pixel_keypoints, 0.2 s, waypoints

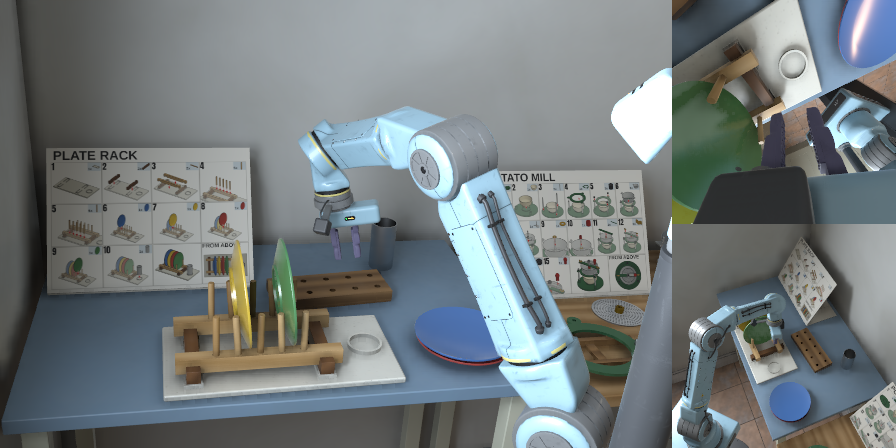R 9 50 1358, 13 93 34, 99 -12 -6, 23. Camera 1638, 6 -91 -40

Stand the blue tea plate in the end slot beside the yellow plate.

R501468523508562521530554518
